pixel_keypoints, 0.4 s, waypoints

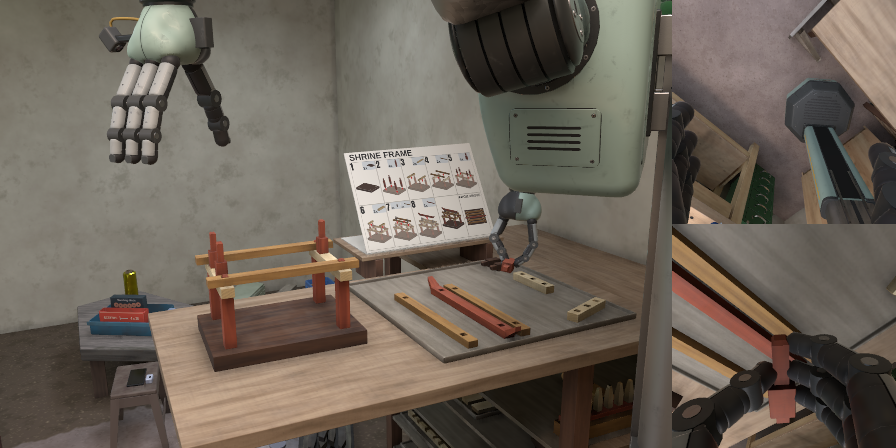R 391 76 1372, -14 99 5, 93 14 -35, 6, tips 0 -14 145, 23 11 147, 0 9 147, -23 13 147. L -178 -96 711, 3 97 24, 46 -23 86, 126, tips 0 76 145, 23 -74 147, 0 -74 147, -23 -74 147. Base. Camera 559, -3 -97 -24

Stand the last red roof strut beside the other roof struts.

R672454495653530493660533489t500523488i500487495m500488495r500486495 L335212500 B500500500
